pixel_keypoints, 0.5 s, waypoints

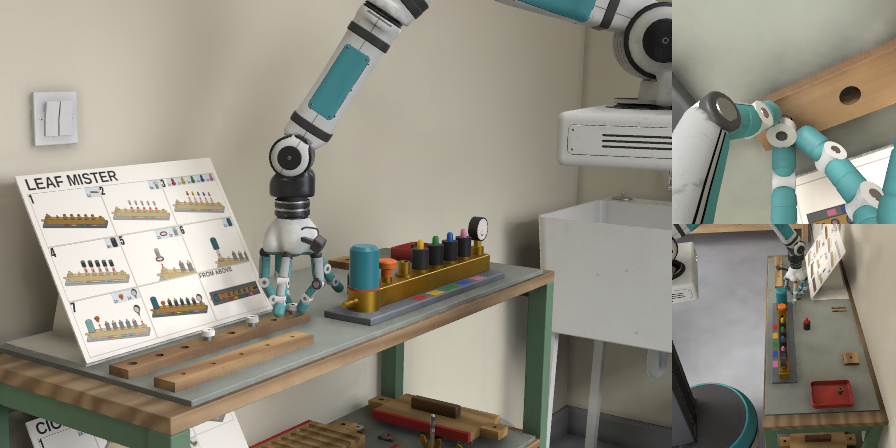R -75 135 1693, -1 99 16, -90 -8 43, 18, tips 0 -18 147, 113 -37 129, 10 13 147, -10 14 147, -109 -35 133. Camera 441, 1 -99 -16

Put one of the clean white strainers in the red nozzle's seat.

R458487500463591503453589498t500508496i489504510m495494496r504494496l507502506
